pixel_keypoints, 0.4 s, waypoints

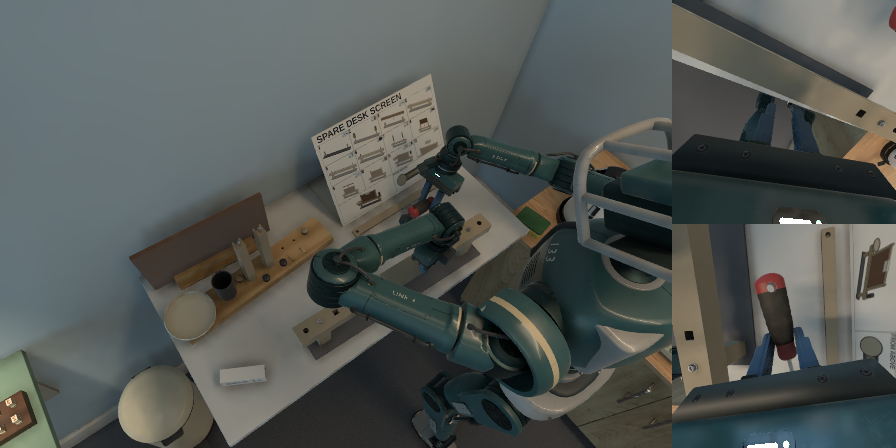R 258 -59 1321, -24 72 65, -67 -61 43, 29. L 229 99 1167, 0 51 86, 72 -59 36, 24. Base. Camera 1220, 0 -51 -86

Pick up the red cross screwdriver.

R604399450586462439580455431 L600523500590547503592570497 B500500500
